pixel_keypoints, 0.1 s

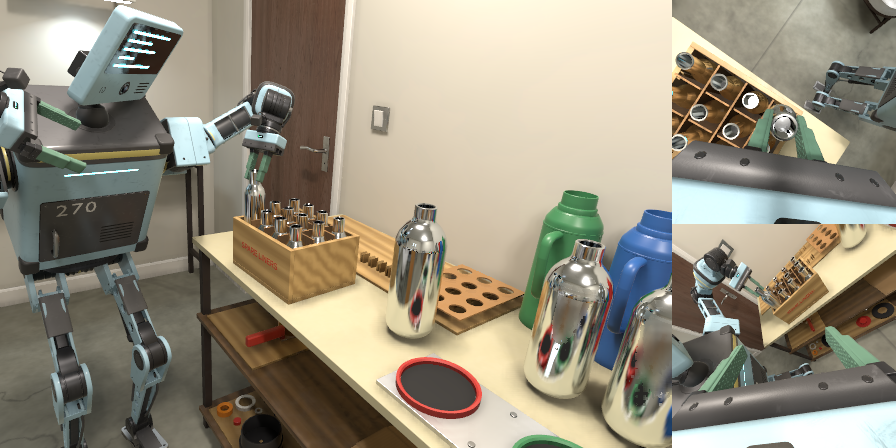R -476 -146 798, 54 29 79, 39 74 -54, 110. L -224 -131 1202, -28 96 -6, -86 -22 46, 30. Base. Camera 542, 8 -95 -32

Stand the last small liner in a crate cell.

R164331500 L429394514412453513423457517 B500500500
